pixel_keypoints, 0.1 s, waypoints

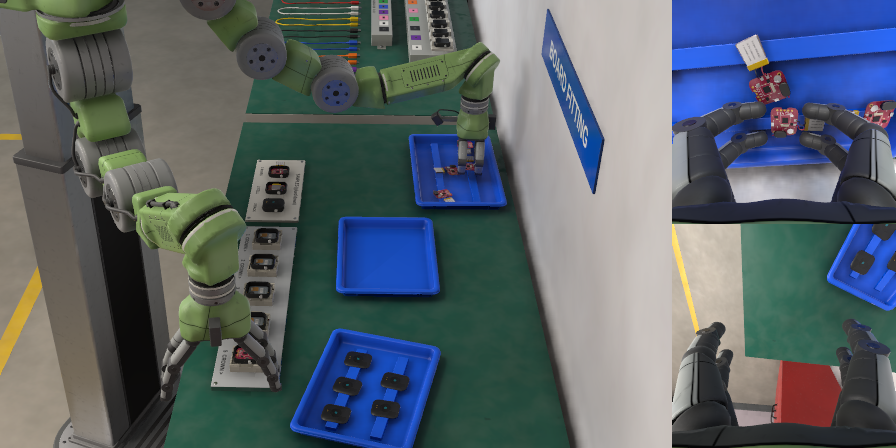R -158 212 1298, 0 83 55, 99 -7 11, 126, tips 18 -74 147, 18 74 147, -18 74 147, -18 -74 147. L 300 -125 2130, 1 83 55, 12 -55 83, 35, tips 18 25 130, 18 -26 130, -18 -26 130, -18 26 130. Base. Camera 1883, 0 -83 -55

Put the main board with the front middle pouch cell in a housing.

R378627500331737500437721500i500500500m500500500r500500500 L635345500631408499631424501t500495500i500505500m500505500r500495500 B500500500
